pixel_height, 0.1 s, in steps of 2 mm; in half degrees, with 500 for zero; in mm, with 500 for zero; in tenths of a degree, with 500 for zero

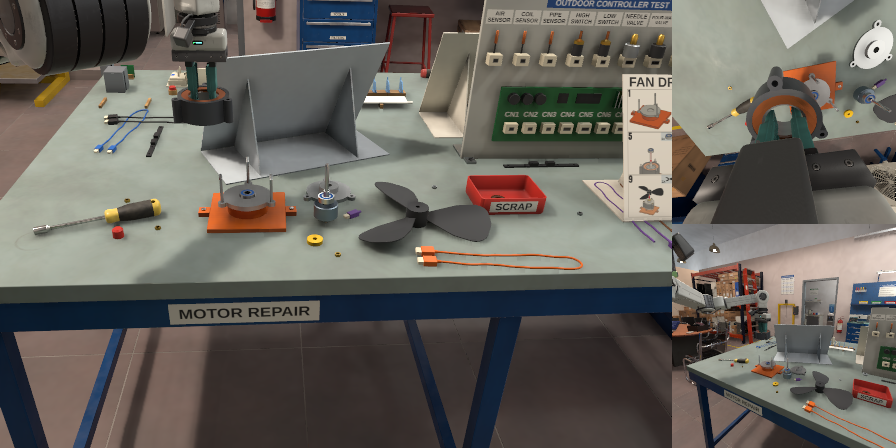R -235 375 1092, 0 100 0, 100 0 9, 22. Base. Camera 1479, 2 51 86, 100 -4 0

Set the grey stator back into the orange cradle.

R225107546500500500513 B500500500
